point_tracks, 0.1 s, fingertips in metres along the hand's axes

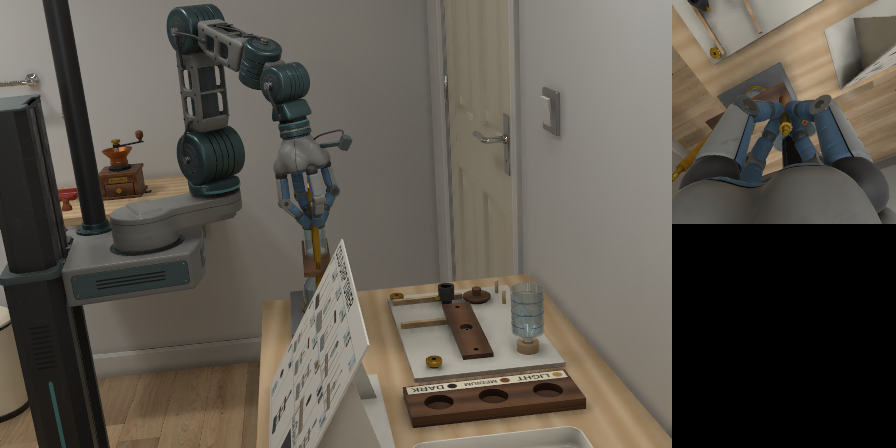R -43 -12 1549, 20 96 20, -91 26 -33, 9, tips 0 -13 157, 15 0 157, 0 14 158, -14 0 157. Base. Camera 692, -8 -95 -29
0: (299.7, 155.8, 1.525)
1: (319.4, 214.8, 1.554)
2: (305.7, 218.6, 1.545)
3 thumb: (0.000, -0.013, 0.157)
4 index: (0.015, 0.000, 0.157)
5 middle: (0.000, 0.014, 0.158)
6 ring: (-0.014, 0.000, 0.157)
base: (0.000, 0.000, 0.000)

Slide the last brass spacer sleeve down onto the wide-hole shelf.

0: (300.1, 163.0, 1.530)
1: (317.8, 222.3, 1.557)
2: (308.3, 225.0, 1.550)
3 thumb: (-0.001, -0.003, 0.152)
4 index: (0.007, 0.001, 0.153)
5 middle: (-0.001, -0.003, 0.148)
6 ring: (-0.006, 0.001, 0.153)
